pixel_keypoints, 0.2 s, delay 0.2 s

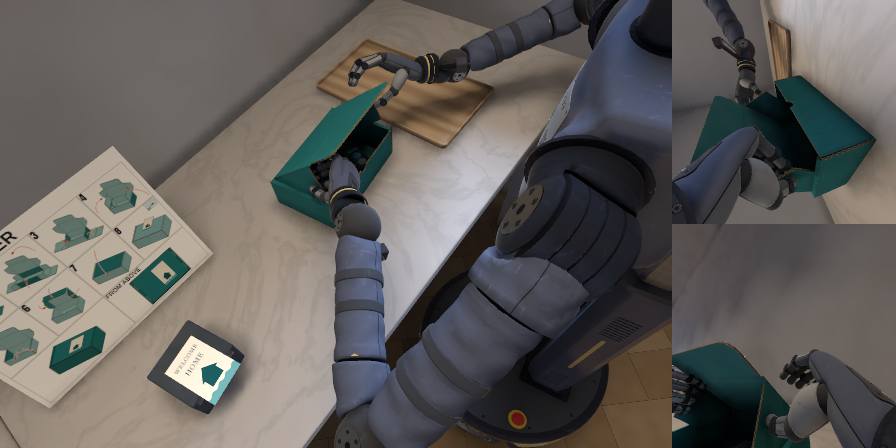R 65 -289 948, -71 70 6, -68 -65 -33, 52, tips 15 13 124, 21 80 125, 4 81 125, -12 81 122, -28 82 109. L -35 -84 872, -68 -9 73, -52 76 -39, 0, tips 16 -31 123, 21 -43 123, 4 -45 124, -12 -47 122, -28 -77 109. Base. Camera 811, -13 -53 -84

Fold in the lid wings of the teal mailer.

R559254490530330489511299493t500505500i500494500m500494500r500492500l500492500 L524439501t504483494i497510495m500505497r500500500l500500500 B500500500
